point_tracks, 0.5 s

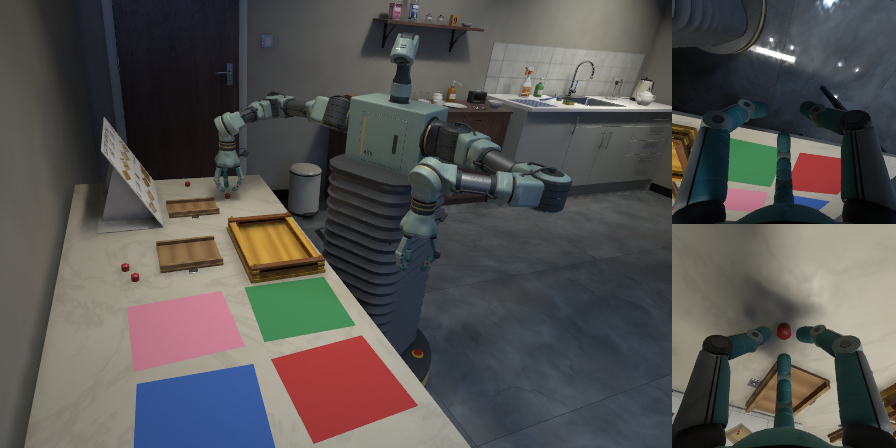R -414 -142 1727, -9 90 43, 40 43 -81, 34, tips 0 -25 147, 22 12 147, -21 12 146. L 199 101 1176, -9 90 43, 92 24 -30, 42, tips 0 29 147, 25 -15 147, -25 -14 147. Base. Camera 693, 9 -90 -43
0: (226.4, 155.6, 1.676)
1: (225.4, 183.4, 1.749)
2: (228.2, 188.4, 1.705)
3: (0.000, -0.025, 0.147)
4: (0.022, 0.012, 0.147)
5: (-0.021, 0.012, 0.146)
10: (419.2, 220.5, 1.124)
11: (422.9, 265.1, 1.167)
12: (399.8, 258.9, 1.185)
13: (0.000, 0.029, 0.147)
14: (0.025, -0.015, 0.147)
15: (-0.025, -0.014, 0.147)
base: (0.000, 0.000, 0.000)

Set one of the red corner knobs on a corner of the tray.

0: (226.4, 163.4, 1.688)
1: (225.7, 191.3, 1.756)
2: (227.8, 195.2, 1.723)
3: (0.000, -0.018, 0.146)
4: (0.015, 0.009, 0.146)
5: (-0.016, 0.009, 0.146)
10: (419.1, 220.5, 1.124)
11: (422.8, 265.2, 1.167)
12: (399.6, 258.9, 1.185)
14: (0.024, -0.015, 0.147)
